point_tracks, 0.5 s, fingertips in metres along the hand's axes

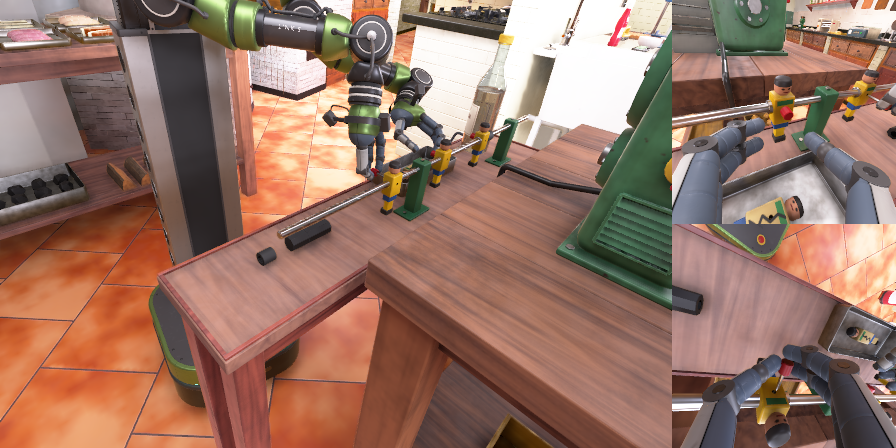R 72 -111 760, 16 65 74, 34 -74 57, 4, tips 0 -11 145, 12 7 145, -12 13 147. L 214 -188 888, 28 81 -51, -94 14 -30, 43, tips 0 31 145, 12 -29 147, -12 -29 147. Base. Camera 466, 6 -81 -58
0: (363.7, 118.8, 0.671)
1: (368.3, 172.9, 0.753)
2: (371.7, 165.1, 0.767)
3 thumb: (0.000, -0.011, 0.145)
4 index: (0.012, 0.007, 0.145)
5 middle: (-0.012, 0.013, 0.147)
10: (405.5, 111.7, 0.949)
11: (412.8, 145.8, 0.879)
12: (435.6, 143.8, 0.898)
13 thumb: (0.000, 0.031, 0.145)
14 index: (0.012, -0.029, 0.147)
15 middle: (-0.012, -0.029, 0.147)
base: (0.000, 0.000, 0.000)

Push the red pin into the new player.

0: (363.6, 118.9, 0.669)
1: (368.5, 172.5, 0.752)
2: (371.4, 166.1, 0.764)
3 thumb: (0.000, -0.007, 0.144)
4 index: (0.012, 0.008, 0.145)
5 middle: (-0.012, 0.006, 0.144)
10: (405.0, 111.4, 0.948)
11: (412.2, 145.5, 0.878)
12: (435.2, 143.6, 0.897)
13 thumb: (0.000, 0.032, 0.145)
14 index: (0.012, -0.030, 0.146)
